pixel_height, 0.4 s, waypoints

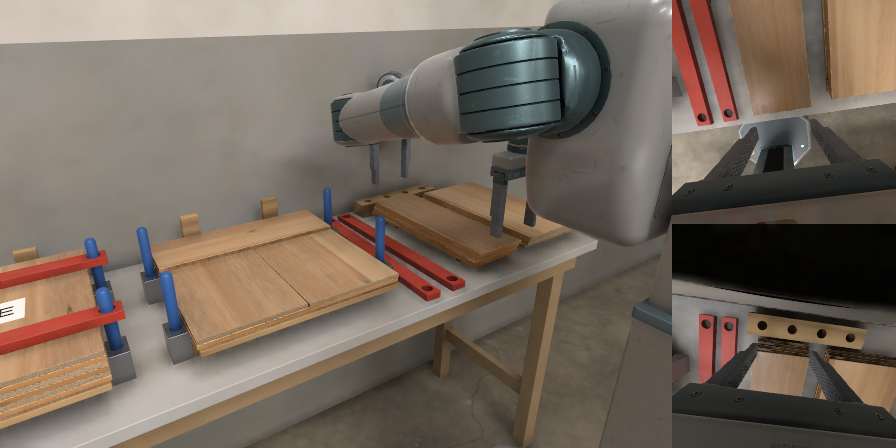R 149 409 1308, 1 100 0, 86 -1 51, 95. L 377 407 927, 0 100 -1, 86 0 51, 96. Base. Camera 524, -1 39 92, 100 2 0

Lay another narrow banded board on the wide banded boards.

R389178108500500500500 L512228109500500500500 B500500500
